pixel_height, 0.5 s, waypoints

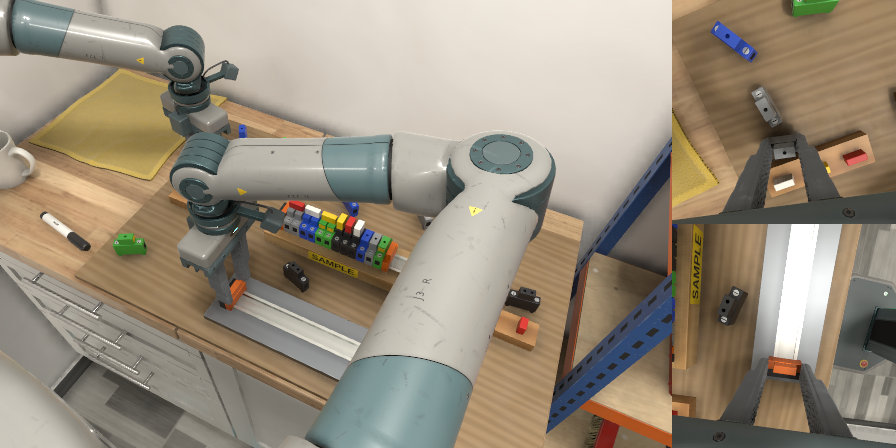R -144 673 425, 0 100 0, -43 0 -90, 42. L -235 689 704, 0 100 -1, 79 0 -61, 33. Base. Camera 748, 3 77 64, 100 -4 0

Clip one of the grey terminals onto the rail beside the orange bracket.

R274234154500484500503 L207168065500500500467 B500500500
